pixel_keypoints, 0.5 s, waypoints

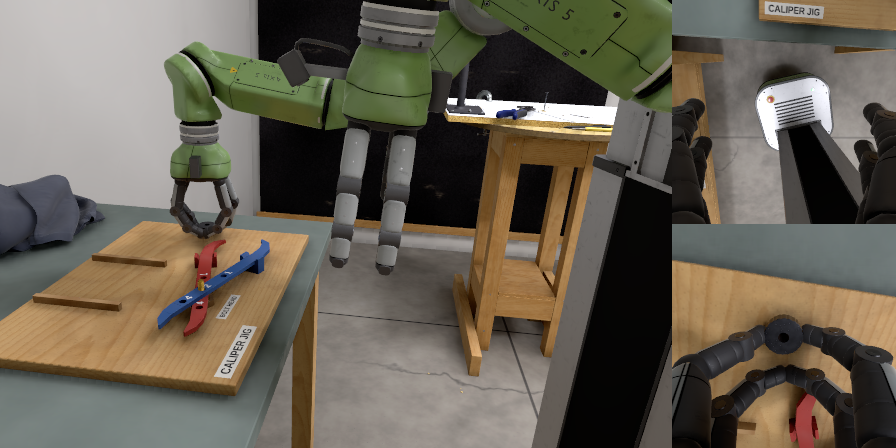R -221 9 856, -4 94 35, 100 2 6, 23, tips 19 -19 146, 18 19 146, -18 6 141, -18 -4 141. L 29 -8 464, -12 89 43, 10 -42 90, 126, tips 18 74 147, 18 -74 147, -18 -74 147, -18 74 147. Base. Camera 349, 4 -94 -35

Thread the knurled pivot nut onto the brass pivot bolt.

R366373437361486436379484444t500528486i500460478m500478487r500521487 L551288500 B500500500
